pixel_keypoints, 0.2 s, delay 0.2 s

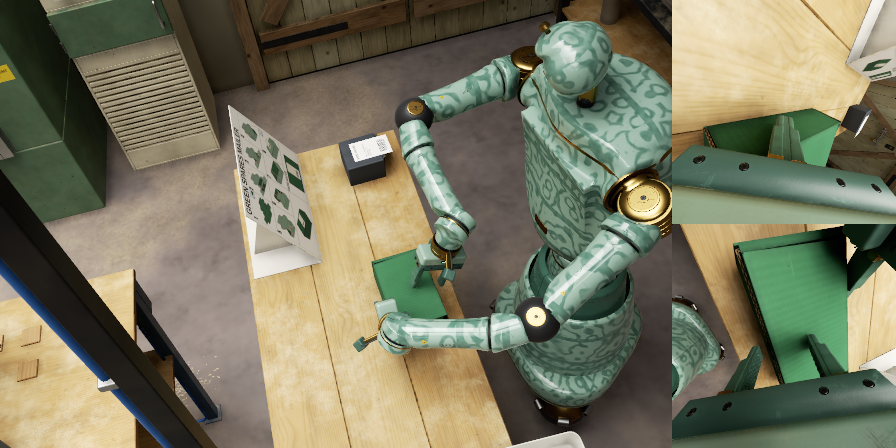R 227 142 1690, -20 67 72, -95 3 -30, 63. L 119 226 1684, -7 -4 100, -26 -96 -6, 0. Base. Camera 2316, -15 -61 -78

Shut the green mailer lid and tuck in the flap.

R605542506606587505578589506 L555650500546628500548644500 B500500500
